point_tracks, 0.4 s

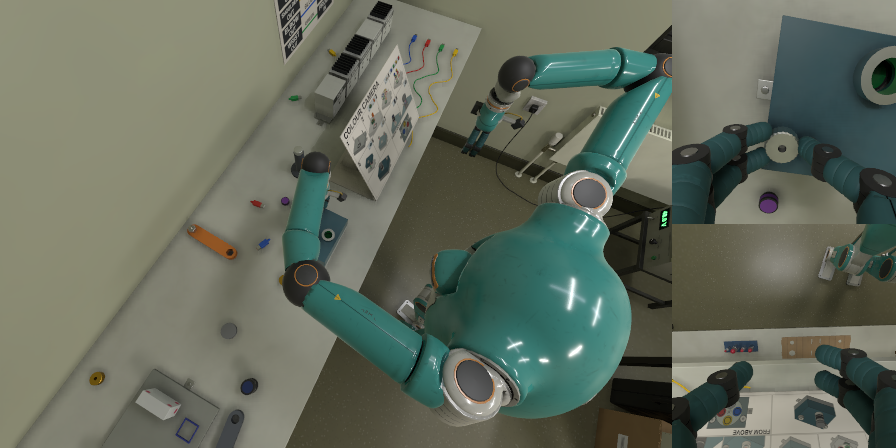R 393 -236 895, -1 40 92, -43 83 -36, 49, tips 0 -34 145, 12 33 147, -12 32 147. L -52 -49 974, -2 39 92, -36 86 -37, 20, tips 0 19 145, 12 -17 146, -12 -18 147. Base. Camera 969, 2 -39 -92
0: (490.6, 111.1, 0.785)
1: (474.1, 132.6, 0.908)
2: (467.7, 150.2, 0.883)
3: (0.000, -0.034, 0.145)
4: (0.012, 0.033, 0.147)
5: (-0.012, 0.032, 0.147)
10: (317.0, 188.4, 0.864)
11: (316.0, 212.6, 0.967)
12: (320.8, 202.1, 0.981)
13: (0.000, 0.019, 0.145)
14: (0.012, -0.017, 0.146)
15: (-0.012, -0.018, 0.147)
base: (0.000, 0.000, 0.000)

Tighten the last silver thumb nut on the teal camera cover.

0: (490.5, 111.2, 0.785)
1: (474.0, 132.7, 0.908)
2: (467.6, 150.3, 0.883)
4: (0.012, 0.033, 0.146)
5: (-0.012, 0.033, 0.147)
10: (316.7, 188.3, 0.864)
11: (315.0, 209.2, 0.971)
12: (321.2, 205.1, 0.977)
13: (0.000, 0.008, 0.141)
14: (0.012, -0.010, 0.144)
15: (-0.012, -0.009, 0.144)
